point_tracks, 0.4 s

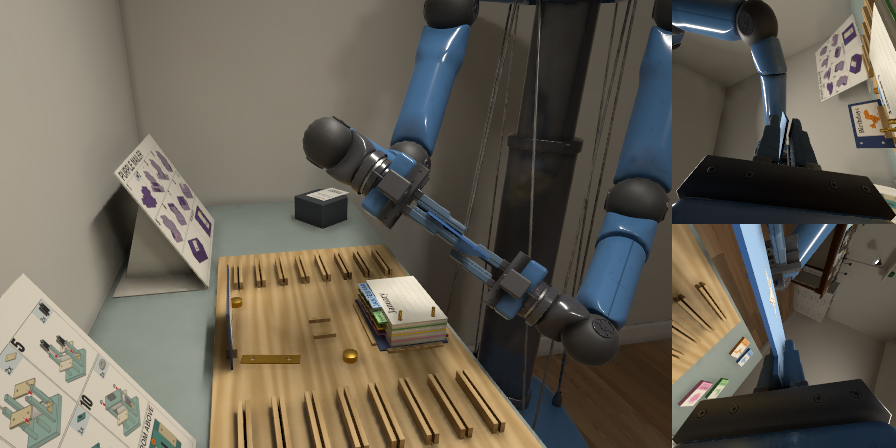R 160 11 629, 77 59 -24, 61 -80 -2, 7. L 206 42 753, -74 -57 35, -60 80 2, 16. Base. Camera 489, 1 -93 -36
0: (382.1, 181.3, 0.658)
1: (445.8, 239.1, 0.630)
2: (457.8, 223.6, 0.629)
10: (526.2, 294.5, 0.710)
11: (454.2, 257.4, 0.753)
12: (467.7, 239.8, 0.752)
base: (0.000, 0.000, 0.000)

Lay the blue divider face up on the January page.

0: (382.2, 181.5, 0.658)
1: (447.3, 237.5, 0.630)
2: (456.3, 225.8, 0.629)
10: (526.2, 294.6, 0.710)
11: (457.2, 253.6, 0.753)
12: (464.8, 243.7, 0.752)
